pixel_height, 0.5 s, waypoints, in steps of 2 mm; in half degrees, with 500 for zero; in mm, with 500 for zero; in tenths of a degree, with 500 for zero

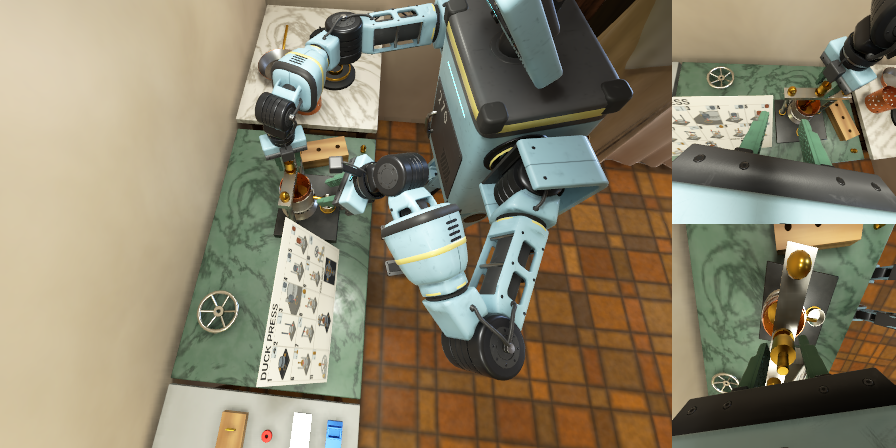R -137 745 488, 0 100 0, 95 0 31, 41. L -21 603 319, -62 75 23, 35 0 94, 42. Base. Camera 1801, 0 93 37, 100 0 0

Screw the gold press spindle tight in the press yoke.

R288163528500370499500 L326191599 B500500500
